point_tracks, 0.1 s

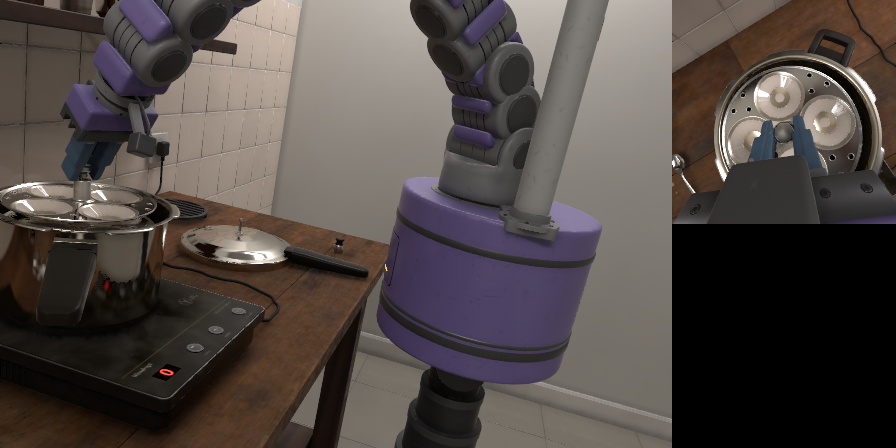R -339 -76 766, -58 63 52, 59 -12 80, 22. Base. Camera 450, 17 -95 -26
0: (116.7, 100.3, 0.704)
1: (67.1, 166.9, 0.749)
2: (96.7, 165.8, 0.783)
base: (0.000, 0.000, 0.000)

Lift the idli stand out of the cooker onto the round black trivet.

0: (119.7, 68.3, 0.693)
1: (77.1, 137.6, 0.747)
2: (91.4, 137.7, 0.763)
base: (0.000, 0.000, -0.001)
